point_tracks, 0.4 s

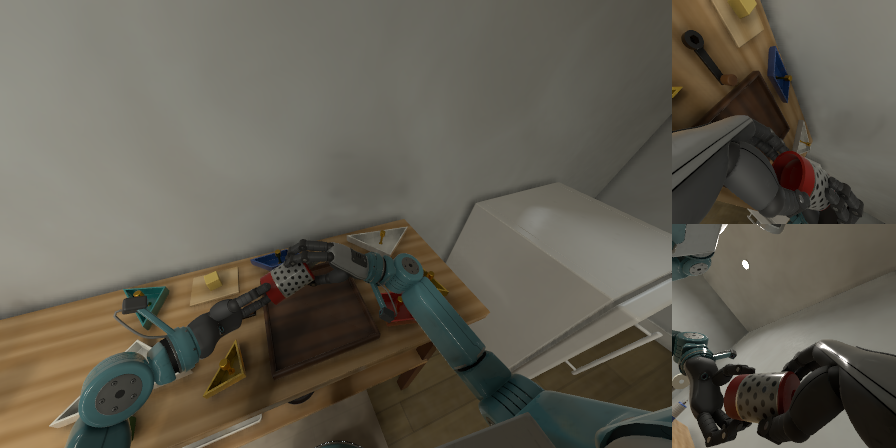R -74 92 440, -95 26 17, -30 -72 -63, 52, tips 15 11 124, 21 79 125, 4 77 125. L -130 124 429, 84 -51 19, 6 -26 -96, 51, tips 16 -14 125, 21 -80 125, 3 -81 125. Base. Head -14 41. Camera 583, 0 -75 -66
0: (356.4, 255.7, 0.420)
1: (304.4, 280.0, 0.463)
2: (289.4, 258.7, 0.418)
3: (0.015, 0.011, 0.124)
4: (0.021, 0.079, 0.125)
5: (0.004, 0.077, 0.125)
10: (207.6, 325.0, 0.406)
11: (262.3, 288.3, 0.394)
12: (271.1, 287.7, 0.463)
13: (0.016, -0.014, 0.125)
14: (0.021, -0.080, 0.125)
15: (0.003, -0.081, 0.125)
base: (0.000, 0.000, 0.000)
head: (-0.245, 0.716)

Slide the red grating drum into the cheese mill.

0: (356.4, 255.6, 0.420)
1: (302.9, 277.9, 0.458)
2: (291.0, 260.9, 0.422)
3: (0.018, 0.038, 0.119)
4: (0.020, 0.060, 0.121)
5: (0.004, 0.070, 0.124)
10: (207.6, 325.1, 0.406)
11: (263.4, 288.3, 0.401)
12: (270.4, 287.9, 0.456)
13: (0.019, -0.051, 0.114)
14: (0.020, -0.055, 0.120)
15: (0.004, -0.066, 0.122)
base: (-0.002, 0.012, 0.006)
